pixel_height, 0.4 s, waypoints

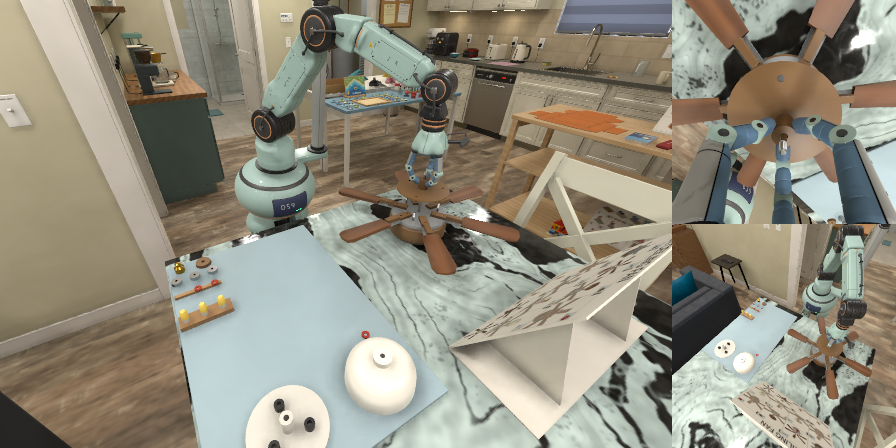R 256 394 793, 2 100 2, -57 3 -82, 22, tips 0 -19 145, 16 10 145, -17 8 145. Base. Camera 574, 0 57 82, 100 0 0

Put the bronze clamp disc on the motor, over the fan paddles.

R421192138500499499486t501515493i483488490m516490491 B500500500
